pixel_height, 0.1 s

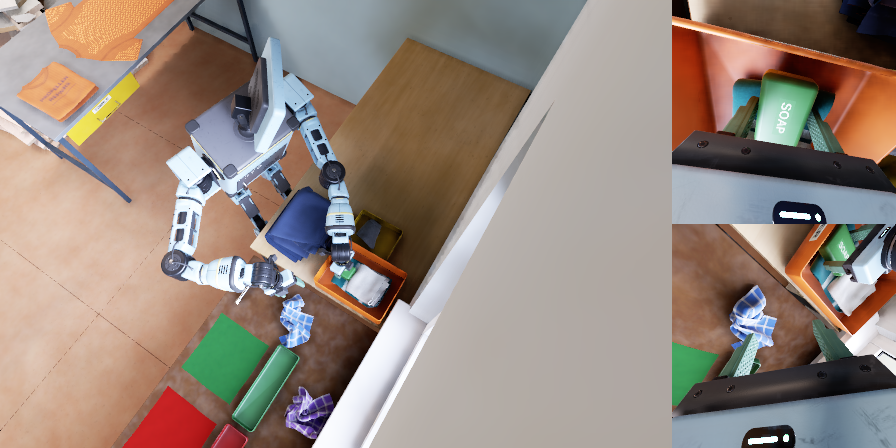R -211 1521 380, 37 93 -1, 87 -34 36, 77. L -19 1679 507, 3 100 -2, 55 0 83, 68. Base. Camera 1725, -3 92 39, 100 3 0

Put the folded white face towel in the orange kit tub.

R291288204 L342268046500499500511 B500500500
